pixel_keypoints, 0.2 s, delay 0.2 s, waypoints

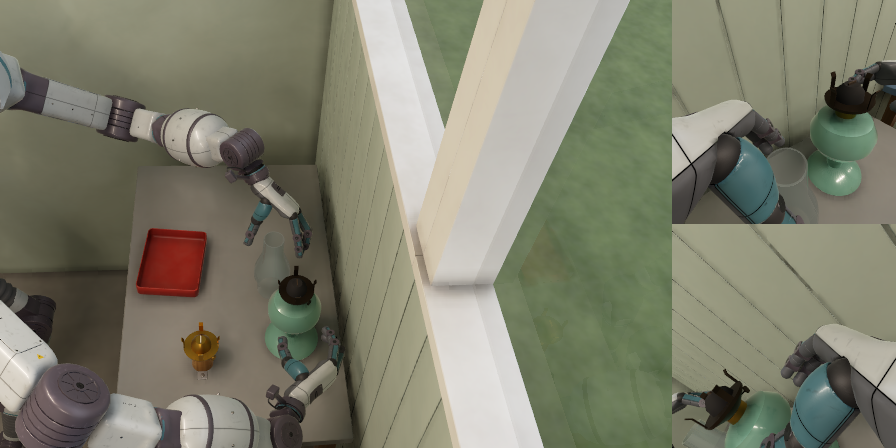R -69 263 1573, -27 -61 74, 96 -13 25, 80, tips 22 8 153, 30 108 155, 6 108 154. L -153 51 1733, -17 91 39, -98 -20 4, 111, tips 21 8 153, 30 -124 155, 5 -124 155. Base. Camera 2292, 10 -64 -76

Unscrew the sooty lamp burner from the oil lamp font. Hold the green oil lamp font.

R482732500446676499491665501t500500500i500500500m500500500 L446449482412507483467524483t500500500i500500500m500500500 B499500500
